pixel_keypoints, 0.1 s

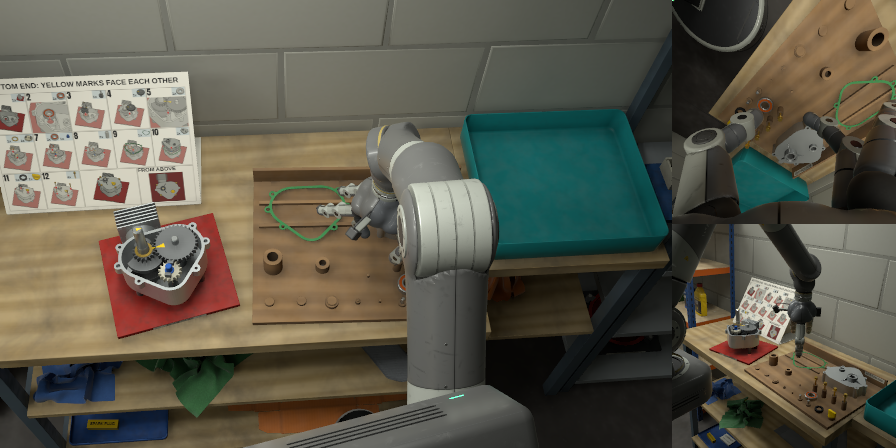R 83 34 1468, -4 54 84, -72 -60 35, 54, tips 0 -41 176, 30 123 158, 0 37 178, -30 125 157. Base. Camera 1441, 4 -54 -84

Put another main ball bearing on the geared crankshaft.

R569475507580541509546514504t500500500i500502498m500501500r500500500
